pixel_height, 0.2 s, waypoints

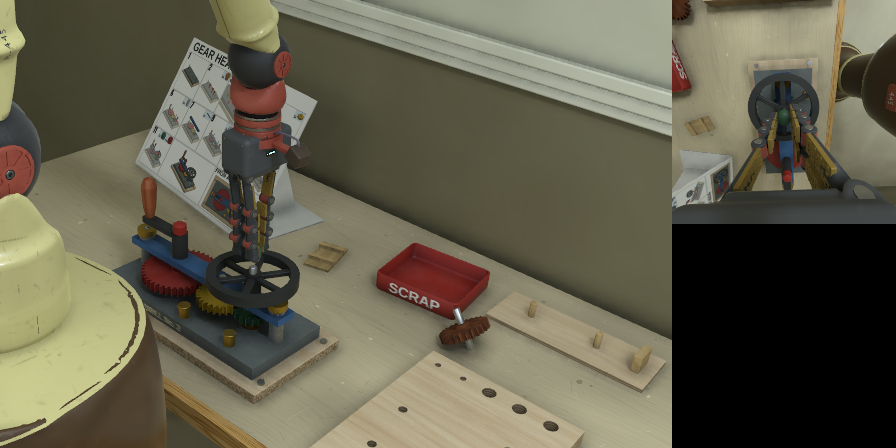R -69 633 1072, 1 100 -1, -64 0 -77, 20. Base. Camera 823, 4 48 87, 100 -8 0

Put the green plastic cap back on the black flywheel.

R252246179501500501492 B500500500
